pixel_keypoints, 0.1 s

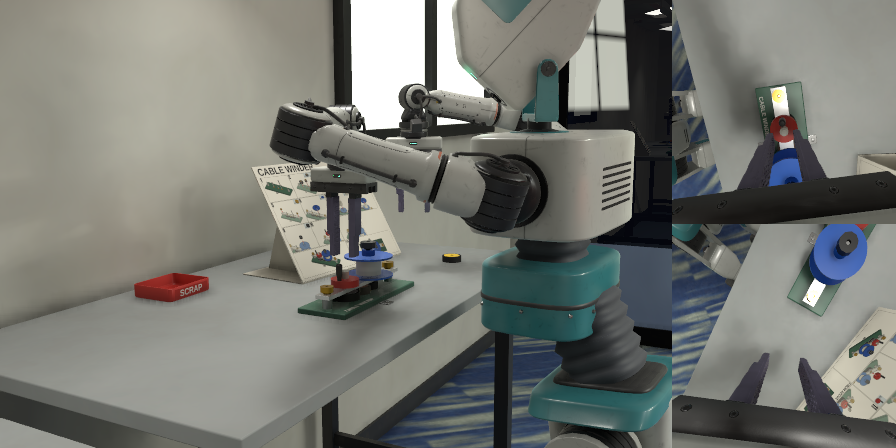R 187 -41 1759, 2 99 15, -98 -1 19, 50. L 17 52 1486, 2 99 15, -86 -7 51, 32. Base. Camera 394, -2 -99 -15

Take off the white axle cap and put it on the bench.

R576398500591473500562473500 L507450500496537500519540500
